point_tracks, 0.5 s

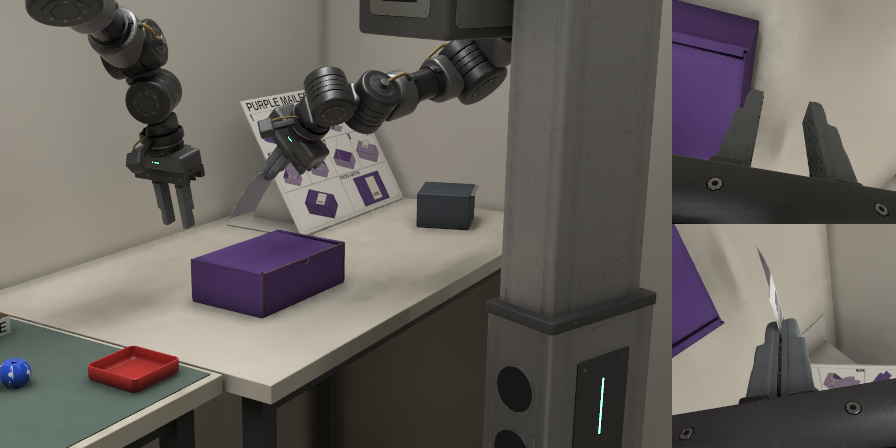R -115 -91 1777, -50 54 68, -59 -78 19, 0. L -257 -10 1666, 11 90 41, -82 -15 55, 32. Base. Camera 540, 0 -97 -25
0: (301.9, 128.8, 1.696)
1: (272.5, 174.9, 1.776)
2: (265.8, 166.0, 1.779)
10: (163.7, 148.3, 1.616)
11: (165.4, 214.8, 1.680)
12: (189.1, 219.4, 1.652)
base: (0.000, 0.000, 0.000)

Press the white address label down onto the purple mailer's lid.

0: (271.3, 132.8, 1.657)
1: (244.0, 179.6, 1.738)
2: (237.3, 170.4, 1.742)
10: (163.7, 148.3, 1.617)
11: (165.4, 214.8, 1.680)
12: (189.2, 219.4, 1.652)
